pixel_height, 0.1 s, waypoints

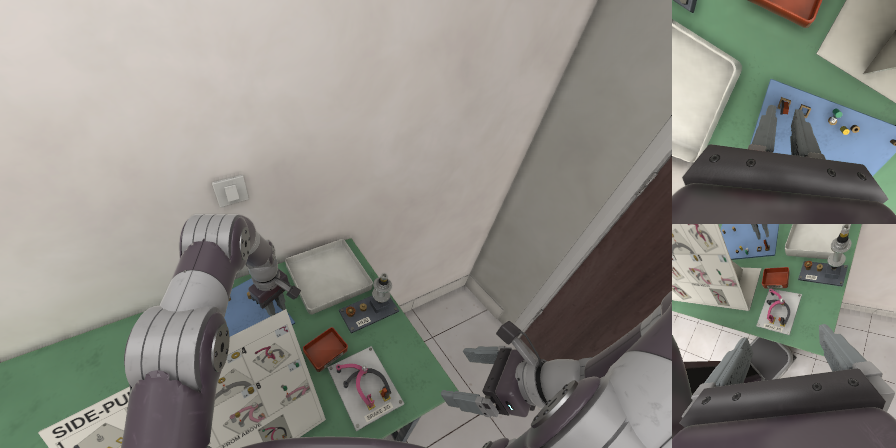R 236 631 239, -55 75 36, 62 7 78, 94. L -168 814 491, 6 100 -5, -68 0 -74, 24. Base. Camera 886, 0 70 72, 100 0 0

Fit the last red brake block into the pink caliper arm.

R461375256500500500500 L276310062 B500500500
